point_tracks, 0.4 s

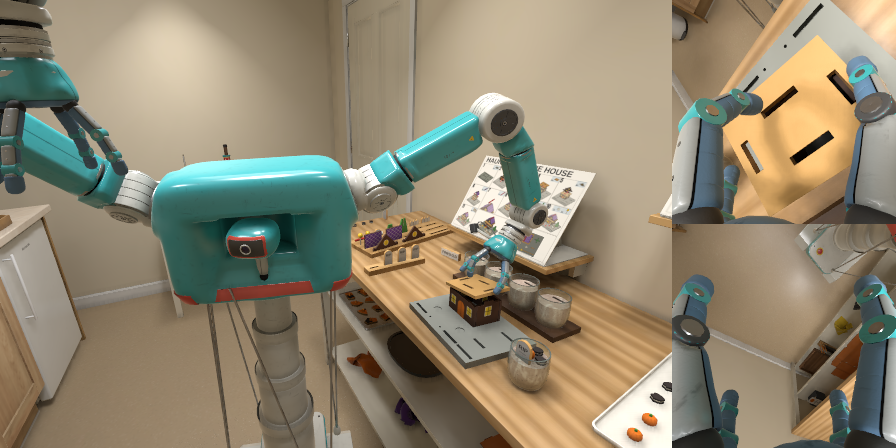R -346 -66 435, 5 94 33, 99 -8 9, 126, tips 0 -73 123, 72 0 123, 0 72 123, -72 0 123. L 385 146 938, -56 82 10, -27 -29 92, 124, tips 0 68 125, 31 0 123, 0 -70 122, -98 0 107. Base. Camera 598, -5 -94 -33
0: (24.4, 64.4, 0.394)
1: (-5.8, 173.7, 0.428)
2: (119.1, 165.7, 0.441)
3: (0.000, -0.073, 0.123)
4: (0.072, 0.000, 0.123)
5: (0.000, 0.072, 0.123)
6: (-0.072, 0.000, 0.123)
10: (505.4, 240.9, 0.927)
11: (462.0, 266.4, 1.004)
12: (496.5, 289.9, 0.872)
13: (0.000, 0.068, 0.125)
14: (0.031, 0.000, 0.123)
15: (0.000, -0.070, 0.122)
16: (-0.098, 0.000, 0.107)
base: (0.000, 0.000, 0.000)

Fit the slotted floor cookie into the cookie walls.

0: (24.6, 64.3, 0.395)
1: (-5.6, 173.7, 0.428)
2: (119.3, 165.7, 0.441)
10: (504.4, 250.3, 0.935)
11: (461.2, 274.5, 1.013)
12: (495.5, 299.4, 0.882)
13: (0.000, 0.071, 0.122)
15: (0.000, -0.067, 0.123)
16: (-0.098, 0.000, 0.106)
base: (0.000, 0.000, 0.001)
